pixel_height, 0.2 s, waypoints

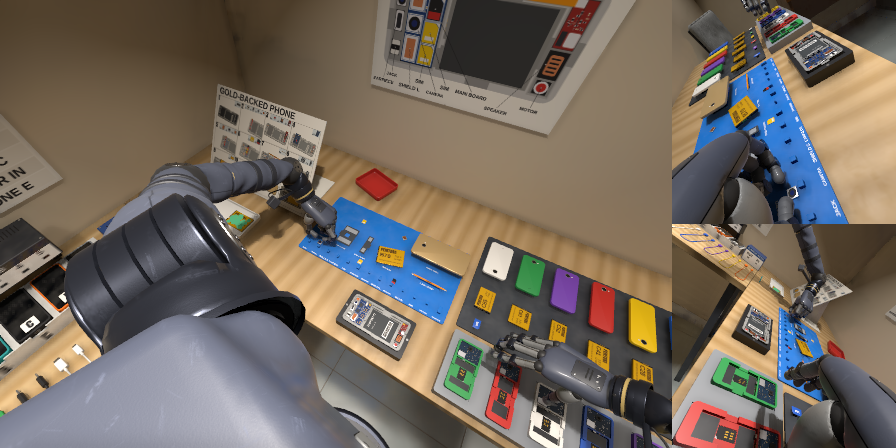R 361 626 128, -19 97 18, -70 -26 67, 96, tips 15 -12 123, 21 106 124, 4 106 125, -13 107 122, -28 104 102. L -47 703 510, -5 99 -12, -89 1 46, 6, tips 17 -32 106, 18 -62 108, 6 -43 74, -10 -40 66, -22 -39 60. Base. Head 51 51. Camera 715, 0 78 63, 100 0 0

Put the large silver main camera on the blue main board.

R522375089t500500500 L319241000500500500501t500500500i500499499m500500500r500499500l501500500 B500500500 E499500
